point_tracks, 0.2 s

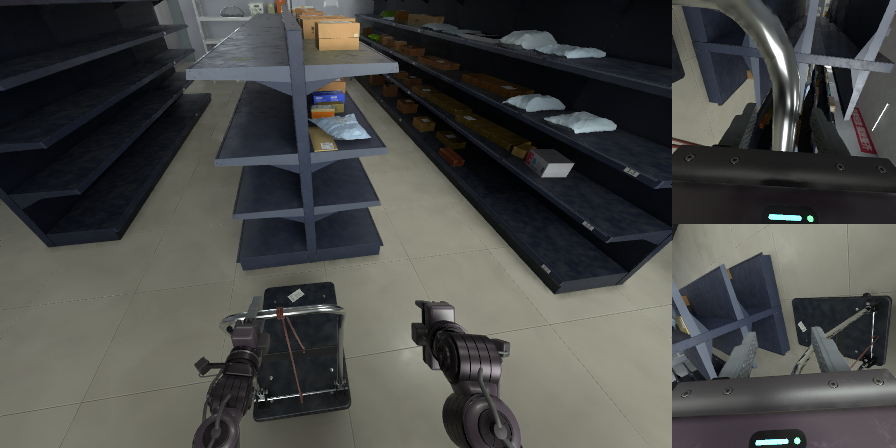R 189 212 592, 0 9 100, 0 100 -9, 60. L -199 224 692, 0 -51 86, 0 -86 -51, 60. Base. Head 0 40. Camera 1416, 0 -76 -65
0: (442.4, 337.4, 0.472)
1: (420.1, 300.6, 0.595)
2: (421.0, 337.7, 0.588)
10: (244.5, 352.7, 0.589)
11: (255.5, 298.6, 0.672)
12: (260.1, 320.1, 0.713)
base: (0.000, 0.000, 0.000)
head: (-0.001, 0.702)

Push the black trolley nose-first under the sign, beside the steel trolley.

0: (442.5, 337.5, 0.472)
1: (420.1, 300.6, 0.595)
2: (421.1, 337.8, 0.588)
10: (244.8, 352.4, 0.590)
11: (255.8, 298.5, 0.673)
12: (260.3, 320.0, 0.714)
